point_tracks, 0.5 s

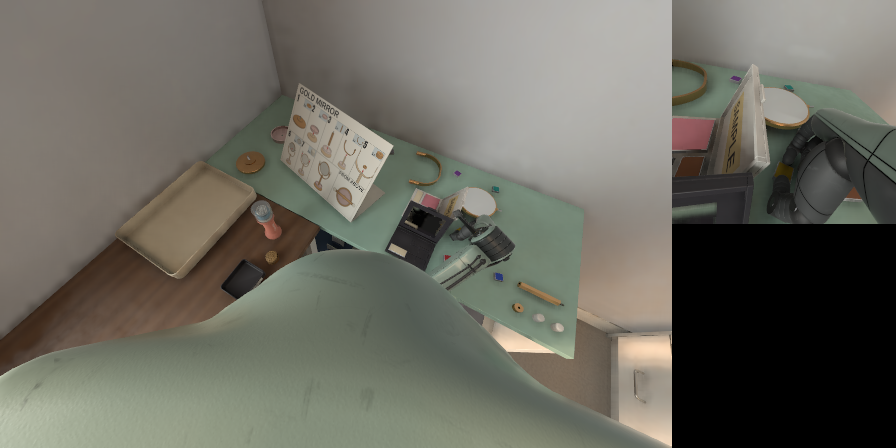R 438 28 799, -16 22 96, 86 -44 24, 9, tips 23 36 129, 24 74 131, 8 53 83, -13 48 74. Base. Camera 719, 0 -48 -88
0: (485.8, 223.4, 0.684)
1: (455.7, 232.6, 0.796)
2: (461.6, 228.9, 0.803)
3: (0.023, 0.036, 0.129)
4: (0.024, 0.074, 0.131)
5: (0.008, 0.053, 0.083)
6: (-0.013, 0.048, 0.074)
base: (0.000, 0.000, 0.000)

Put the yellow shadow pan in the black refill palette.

0: (486.5, 223.4, 0.666)
1: (456.9, 232.9, 0.779)
2: (461.0, 230.1, 0.784)
3: (0.023, 0.039, 0.128)
4: (0.024, 0.071, 0.130)
5: (0.008, 0.054, 0.080)
6: (-0.013, 0.049, 0.071)
